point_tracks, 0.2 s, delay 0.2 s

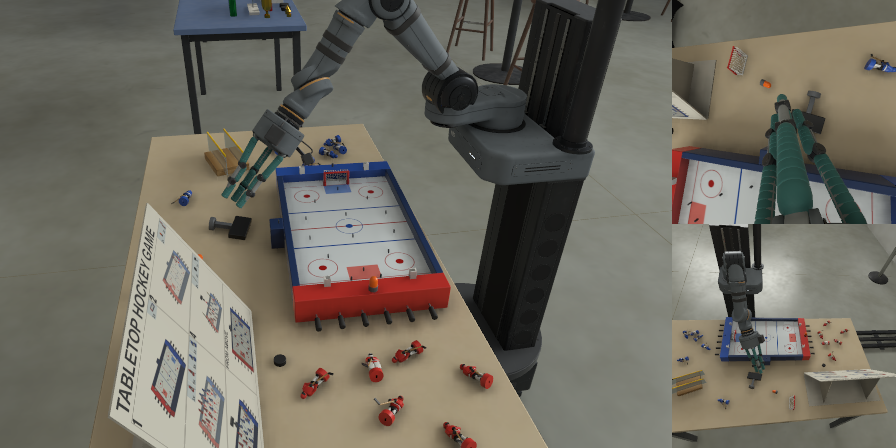R -222 -60 1221, -58 81 8, -73 -56 40, 27. Base. Camera 739, 1 -83 -55
0: (265.0, 150.7, 1.211)
1: (241.3, 201.3, 1.211)
2: (227.2, 189.9, 1.230)
base: (0.000, 0.000, 0.000)

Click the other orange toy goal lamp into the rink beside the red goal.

0: (245.7, 160.8, 1.209)
1: (226.9, 213.6, 1.196)
2: (208.9, 203.4, 1.205)
